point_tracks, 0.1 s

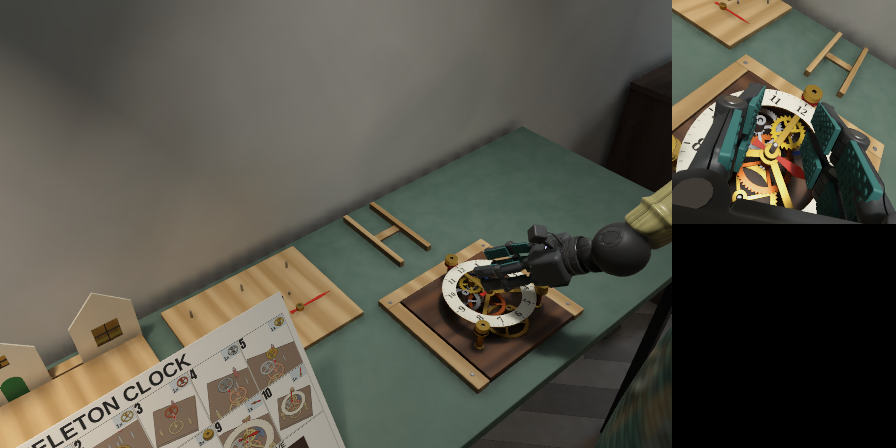R 290 82 1127, -70 18 69, 50 -57 66, 44. Base. Camera 918, -3 -77 -64
0: (553.7, 258.2, 1.045)
1: (486.3, 278.4, 1.106)
2: (497.8, 257.0, 1.149)
base: (0.000, 0.000, 0.000)

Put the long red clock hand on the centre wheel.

0: (554.1, 255.3, 1.040)
1: (485.9, 276.7, 1.100)
2: (498.5, 253.4, 1.146)
